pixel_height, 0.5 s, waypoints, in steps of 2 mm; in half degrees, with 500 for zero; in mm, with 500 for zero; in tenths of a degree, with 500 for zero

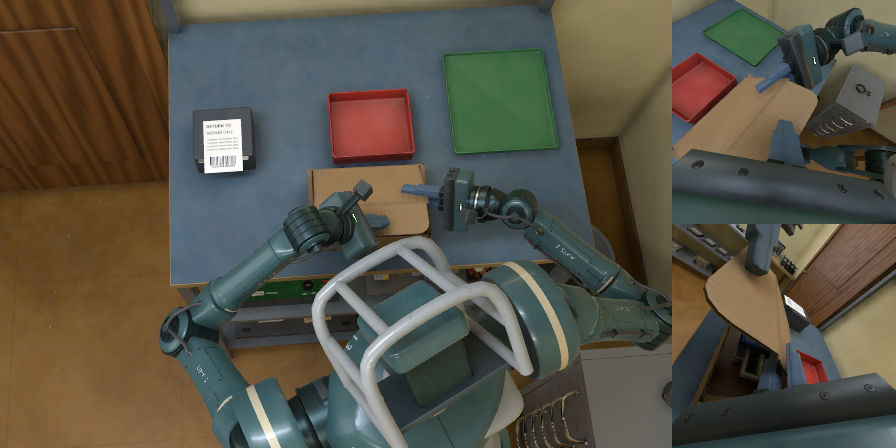R 150 1470 577, -93 27 25, -6 -78 62, 8. L 94 1415 500, 62 72 31, 45 0 -89, 0. Base. Camera 2466, 1 94 33, 100 -1 0

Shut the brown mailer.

R407194497505502502492 L378231493503473494500 B500500500
